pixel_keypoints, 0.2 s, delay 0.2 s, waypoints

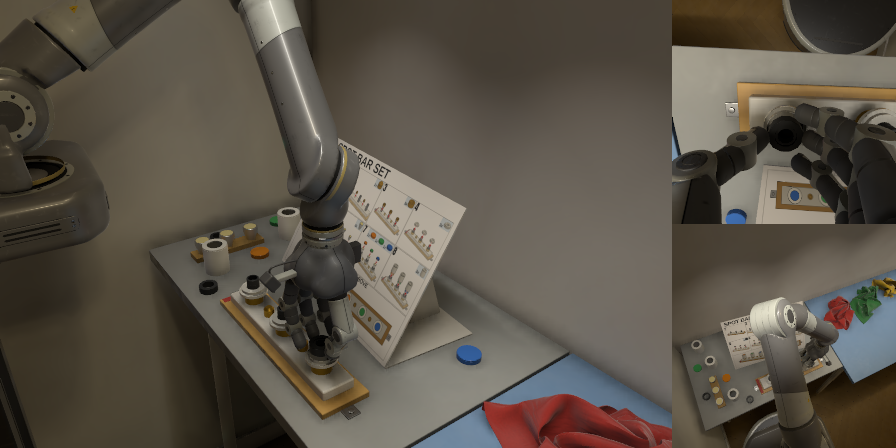R -21 178 922, -1 89 46, -55 -39 74, 34, tips 0 -28 176, 30 20 177, 0 29 179, -30 20 176. Camera 664, -2 -90 -45

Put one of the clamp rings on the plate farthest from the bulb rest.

R484569502501678503467654498t500491500i500512501m500505500r500511502
